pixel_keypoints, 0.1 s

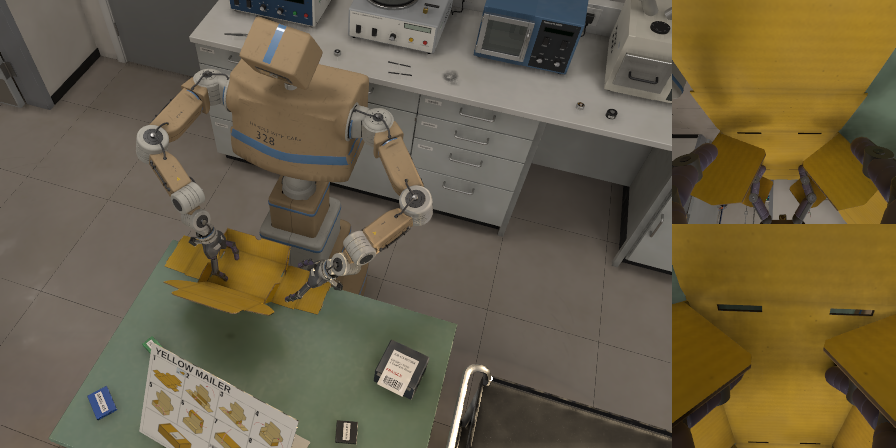R -338 138 1940, 32 66 68, 33 -75 57, 66, tips 0 -41 146, 0 42 146. L -126 178 1876, -66 28 70, -28 77 -57, 109, tips 0 63 146, 0 -63 147. Base. Camera 2506, 1 -61 -79

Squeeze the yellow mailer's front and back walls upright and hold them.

R377529504389579505400551502t500499500i500500500 L483571502450609499466557503t500500500i500500500
